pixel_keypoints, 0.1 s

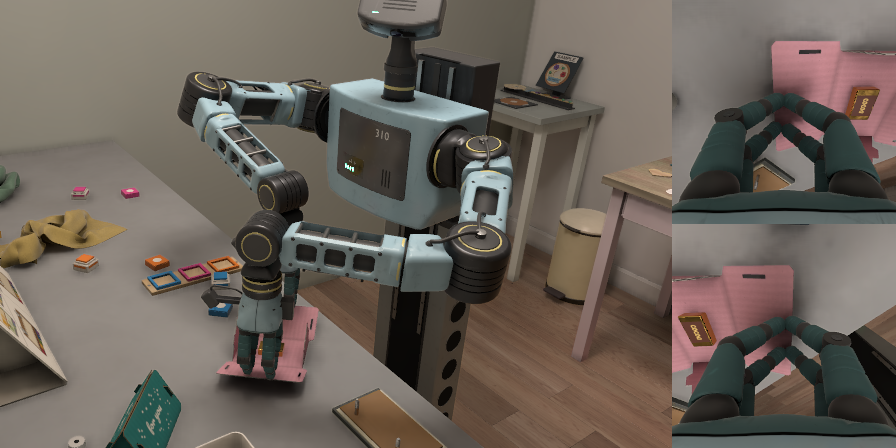R -101 142 1210, -5 89 46, 10 -45 89, 0, tips 19 -6 130, 19 8 133, -19 8 132, -19 -5 131. L -119 223 1024, -6 92 39, 10 -38 92, 0, tips 19 6 130, 19 -7 130, -19 -10 133, -19 5 129. Base. Camera 685, 5 -91 -42

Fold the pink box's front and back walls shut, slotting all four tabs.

R446513493443607483445600484t500509495i500479489m500481490r500515492 L425594490427679504424695501t500498499i500505498m500511496r500500500 B500500500
